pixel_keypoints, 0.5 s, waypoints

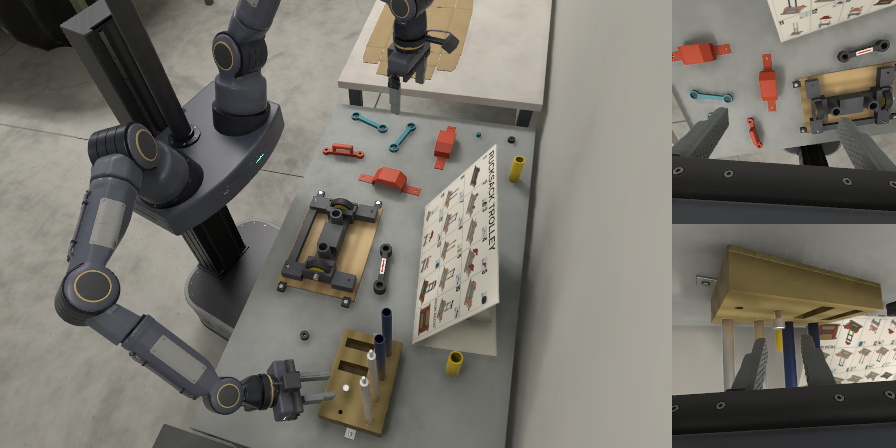R -21 349 1003, 88 8 46, -24 -76 61, 33. L 165 -299 1066, 10 59 80, -54 71 -46, 110. Base. Camera 1095, -10 -59 -80

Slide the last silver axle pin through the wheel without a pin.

R446749509500761508495725508 L572234500557329500583280500 B500500500
